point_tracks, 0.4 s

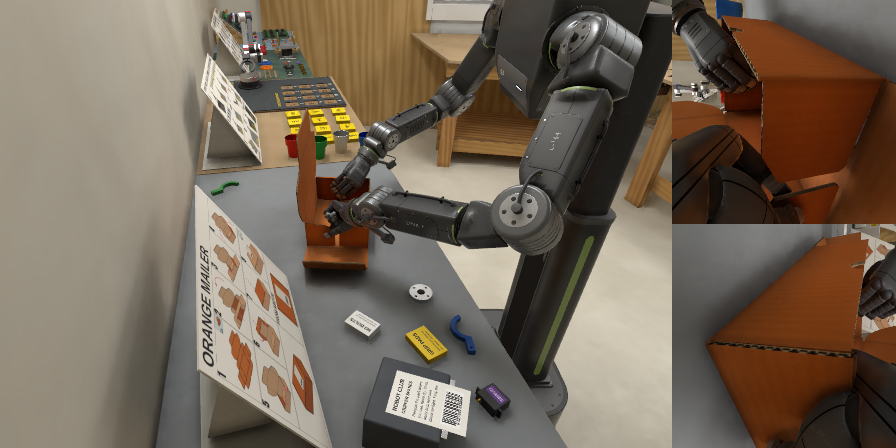R 13 -87 1253, -65 52 56, -18 61 -78, 7, tips 8 30 103, 18 49 104, 4 50 104, -10 49 102, -23 50 92. L -20 23 1058, -68 60 42, -2 56 -83, 0, tips 12 -34 103, 14 -43 105, 5 -37 55, -8 -33 50, -18 -33 45. Base. Camera 1463, -1 -82 -57
0: (368.5, 167.5, 1.186)
1: (340.3, 189.8, 1.263)
2: (338.7, 195.0, 1.242)
3: (0.008, 0.030, 0.103)
4: (0.018, 0.049, 0.104)
5: (0.004, 0.050, 0.104)
6: (-0.010, 0.049, 0.102)
7: (-0.023, 0.050, 0.092)
10: (362.1, 201.7, 1.007)
11: (326.6, 234.9, 1.049)
12: (326.9, 230.1, 1.066)
13: (0.012, -0.034, 0.103)
14: (0.014, -0.043, 0.105)
15: (0.005, -0.037, 0.055)
16: (-0.008, -0.033, 0.050)
17: (-0.018, -0.033, 0.045)
base: (0.000, 0.000, 0.000)

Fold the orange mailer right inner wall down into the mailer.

0: (368.1, 172.6, 1.195)
1: (338.9, 194.1, 1.269)
2: (337.7, 198.0, 1.253)
3: (0.014, 0.041, 0.100)
4: (0.018, 0.048, 0.104)
6: (-0.011, 0.048, 0.101)
10: (362.5, 203.8, 1.010)
11: (327.3, 237.0, 1.052)
12: (327.6, 232.1, 1.069)
13: (0.016, -0.059, 0.090)
14: (0.020, -0.019, 0.090)
15: (0.005, -0.038, 0.053)
16: (-0.008, -0.034, 0.048)
17: (-0.018, -0.034, 0.044)
